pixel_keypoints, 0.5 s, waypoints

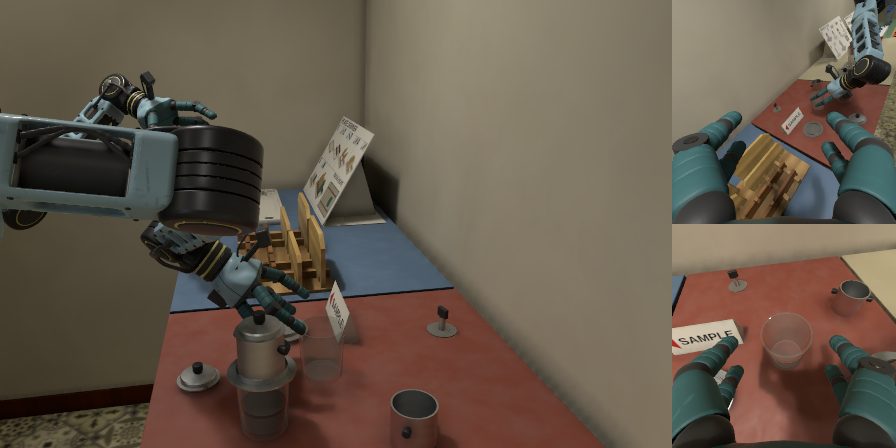R -67 143 823, 78 59 20, 0 32 -95, 95, tips 19 -56 131, 19 55 131, -19 55 131, -19 -55 131. L -287 -180 1062, 80 45 -40, -60 53 -60, 88, tips 19 52 131, 19 -52 131, -19 -52 131, -19 52 131. Base. Camera 498, 0 -95 -32

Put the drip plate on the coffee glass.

R418504578438575595452617608t500498500i500503500m500503500r500497500 L316331500334383498377346502t500500500i500500500m500500500r500500500 B500500500
